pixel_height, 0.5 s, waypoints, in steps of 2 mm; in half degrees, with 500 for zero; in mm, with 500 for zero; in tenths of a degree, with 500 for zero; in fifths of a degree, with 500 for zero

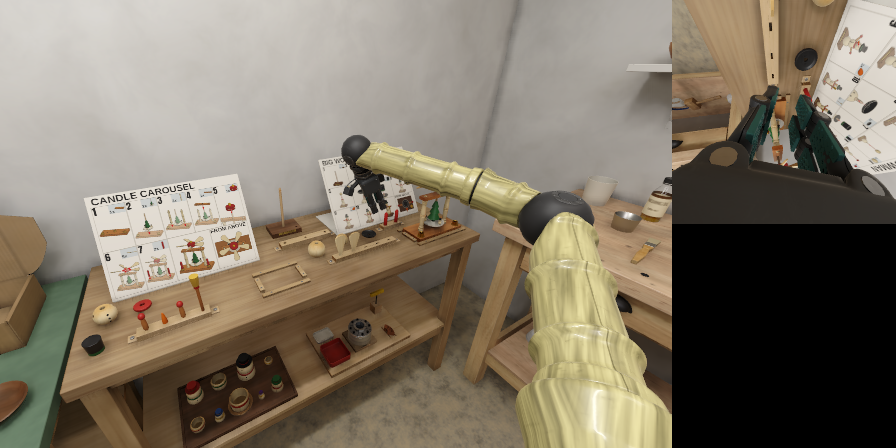R 134 413 908, 33 86 38, -27 -30 91, 26. Base. Head -31 28. Camera 1415, 0 48 88, 100 0 0

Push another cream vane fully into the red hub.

R357224469448467533500 B500500500 E501500
